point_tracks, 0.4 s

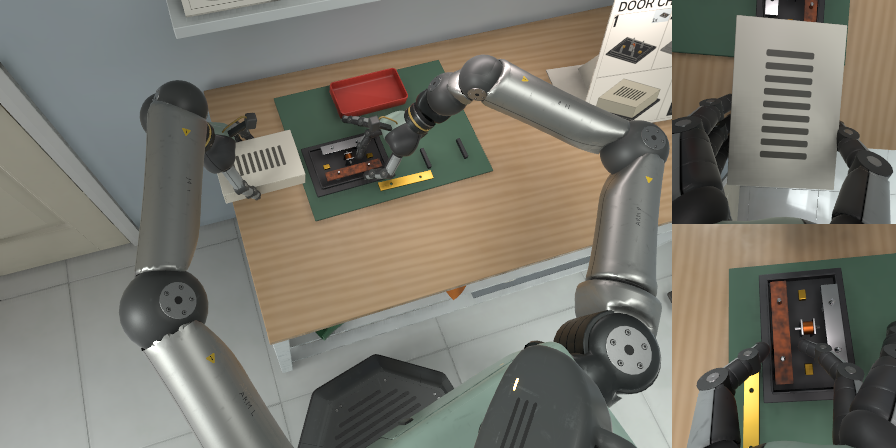R 64 -129 1053, -60 46 65, -32 -89 33, 32, tips 0 -26 145, 23 103 129, 0 24 147, -23 102 130. L -176 -111 969, 36 22 91, 31 89 -34, 99, tips 0 60 145, 23 -57 146, 0 -57 146, -23 -57 146. Base. Camera 967, 7 -37 -93
0: (404.1, 129.5, 0.975)
1: (369.0, 172.6, 1.044)
2: (360.8, 152.0, 1.061)
3: (0.000, -0.026, 0.145)
4: (0.023, 0.103, 0.129)
5: (0.000, 0.024, 0.147)
6: (-0.023, 0.102, 0.130)
10: (209.2, 143.8, 0.860)
11: (253.0, 192.6, 0.948)
12: (237.7, 141.0, 0.989)
13: (0.000, 0.060, 0.145)
14: (0.023, -0.057, 0.146)
15: (0.000, -0.057, 0.146)
16: (-0.023, -0.057, 0.146)
base: (0.000, 0.000, 0.000)

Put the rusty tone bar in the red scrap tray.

0: (404.1, 129.5, 0.974)
1: (366.6, 166.5, 1.049)
2: (363.2, 158.0, 1.056)
3: (0.000, -0.012, 0.145)
5: (0.000, 0.015, 0.147)
6: (-0.023, 0.102, 0.129)
10: (209.1, 143.7, 0.860)
11: (252.0, 189.2, 0.951)
12: (238.6, 144.0, 0.986)
13: (0.000, 0.023, 0.144)
14: (0.023, -0.032, 0.146)
15: (0.000, -0.032, 0.146)
16: (-0.023, -0.032, 0.146)
